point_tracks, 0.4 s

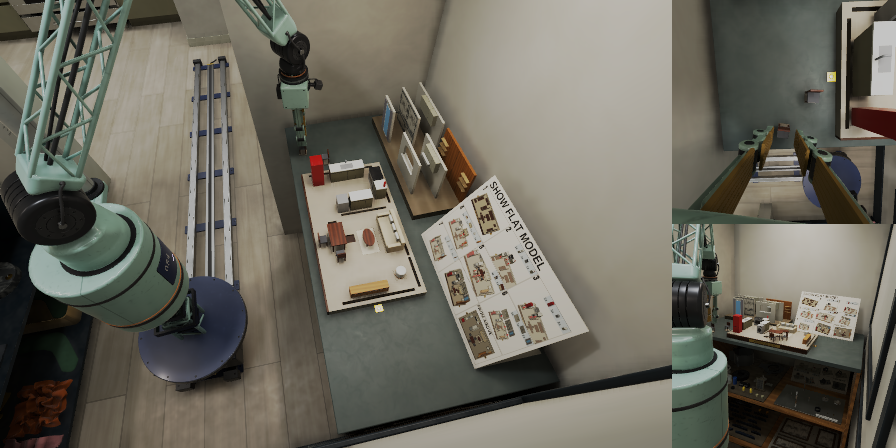R -127 -328 1224, 1 54 84, 2 84 -54, 42. Base. Camera 949, -1 -54 -84
0: (297.3, 107.5, 1.123)
1: (301.0, 128.7, 1.241)
2: (300.5, 140.3, 1.208)
base: (0.000, 0.000, 0.000)

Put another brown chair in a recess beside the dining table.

0: (297.9, 112.7, 1.143)
1: (301.5, 133.0, 1.260)
2: (301.0, 144.6, 1.227)
